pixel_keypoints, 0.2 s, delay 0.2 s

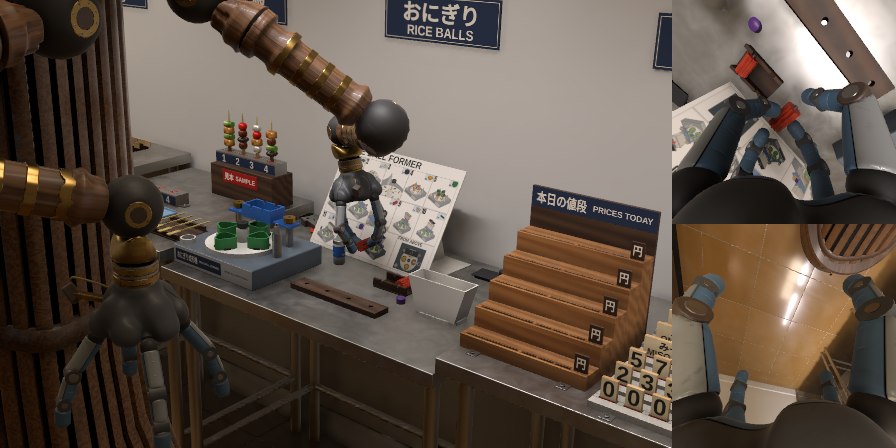R -265 244 1262, -1 95 33, 92 -12 37, 195, tips 0 -110 179, 109 0 179, 0 109 179, -109 0 179. L 71 44 2266, 19 97 16, -66 24 -71, 75, tips 0 47 179, 19 0 176, 0 -48 179, -20 0 175. Base. Camera 883, 1 -95 -33

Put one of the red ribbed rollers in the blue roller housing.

R304644500t500500500m500500500r500500500 L484412512478488510505474512t500500500i494500496m500500500r506500497 B500500500
